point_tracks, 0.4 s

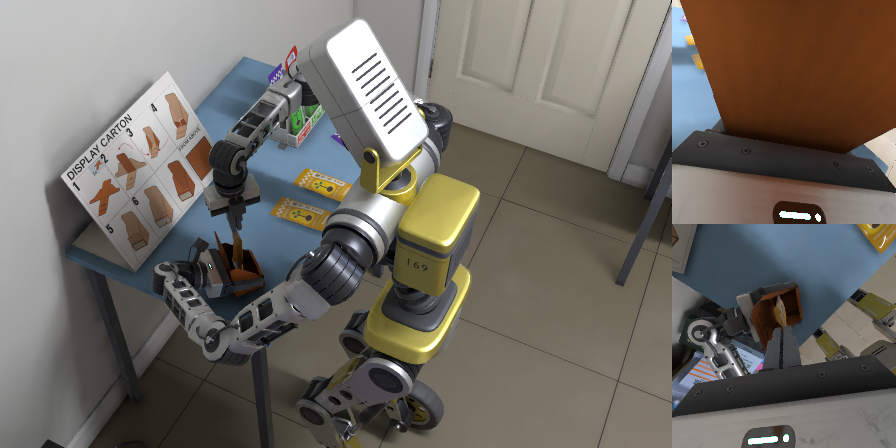R -224 1 1845, -1 65 76, 91 -30 27, 2. L -202 104 1969, 88 -10 47, 40 69 -60, 83. Base. Camera 2363, 2 -66 -76
0: (229.9, 186.6, 1.754)
1: (229.8, 225.0, 1.842)
2: (239.1, 222.1, 1.848)
10: (202.0, 273.4, 1.912)
11: (257.6, 282.6, 1.938)
12: (242.7, 251.2, 2.000)
base: (0.000, 0.000, 0.000)

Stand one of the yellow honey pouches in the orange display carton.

0: (231.2, 197.9, 1.780)
1: (231.2, 235.1, 1.868)
2: (239.6, 232.4, 1.874)
10: (201.6, 272.2, 1.915)
11: (256.7, 280.6, 1.942)
12: (242.7, 250.9, 2.000)
